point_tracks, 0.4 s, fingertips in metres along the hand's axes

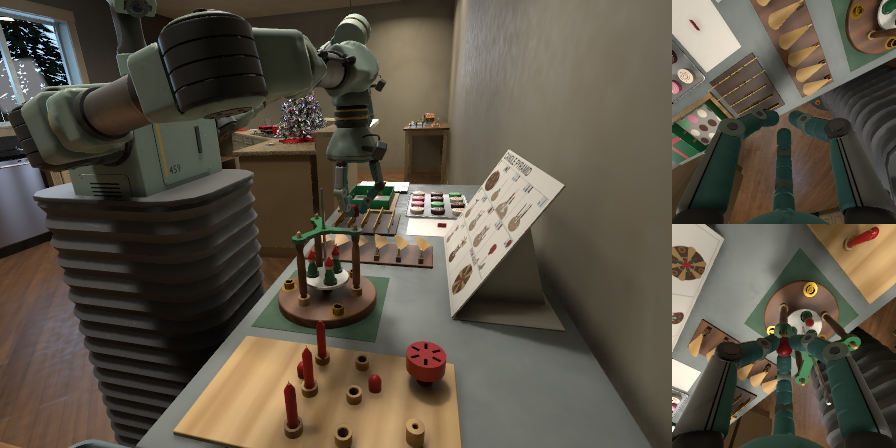R 35 -32 662, 5 94 33, -100 2 8, 13, tips 0 -14 146, 13 7 146, -13 8 146. L 51 -249 945, 4 94 33, -25 33 -91, 14, tips 0 15 147, 13 -8 147, -13 -8 147. Base. Camera 401, -4 -94 -33
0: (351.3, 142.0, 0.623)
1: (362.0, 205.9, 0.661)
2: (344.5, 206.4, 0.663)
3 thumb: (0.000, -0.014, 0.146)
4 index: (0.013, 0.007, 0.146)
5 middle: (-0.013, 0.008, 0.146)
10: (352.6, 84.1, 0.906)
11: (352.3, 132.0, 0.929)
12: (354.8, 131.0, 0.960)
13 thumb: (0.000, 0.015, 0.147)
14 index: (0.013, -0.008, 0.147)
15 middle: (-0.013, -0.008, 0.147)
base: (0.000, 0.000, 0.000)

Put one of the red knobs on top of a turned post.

0: (351.7, 146.2, 0.627)
1: (358.7, 209.5, 0.666)
2: (348.3, 209.7, 0.667)
3 thumb: (0.000, -0.002, 0.140)
4 index: (-0.003, -0.002, 0.137)
5 middle: (0.002, 0.000, 0.138)
10: (352.6, 84.2, 0.905)
11: (352.4, 132.1, 0.929)
12: (354.9, 131.0, 0.960)
14 index: (0.013, -0.008, 0.146)
15 middle: (-0.013, -0.008, 0.146)
